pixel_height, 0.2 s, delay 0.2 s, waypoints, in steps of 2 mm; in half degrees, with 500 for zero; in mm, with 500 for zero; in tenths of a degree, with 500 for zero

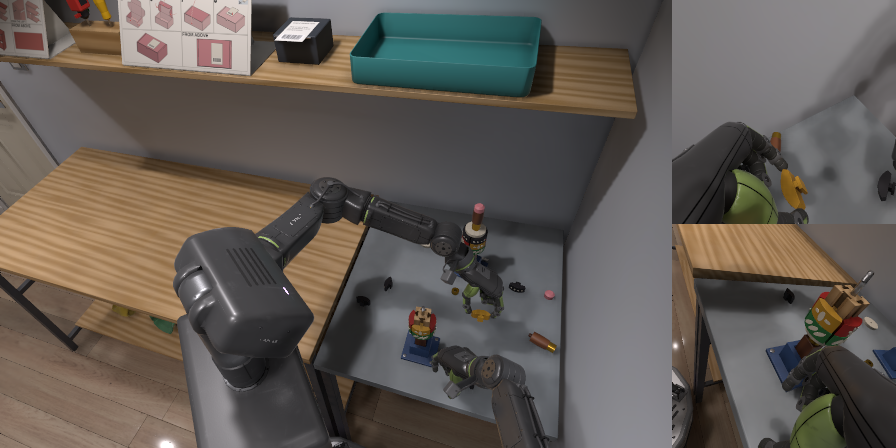R 146 1048 459, -19 98 -7, -38 -1 93, 35, tips 15 12 124, 15 82 125, 6 44 74, -10 40 66, -21 39 60. L 258 972 598, -5 98 -20, -96 1 29, 27, tips 15 -17 124, 15 -76 126, 6 -44 72, -10 -40 64, -21 -39 58. Base. Camera 1889, -8 72 69, 99 11 0

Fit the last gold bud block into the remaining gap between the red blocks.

R443380421500500500499t499499500i500500501m500500500r500500499l500500500 L443294486500501501498t499499500i500501500m500499501r500500501l500500501 B500500500
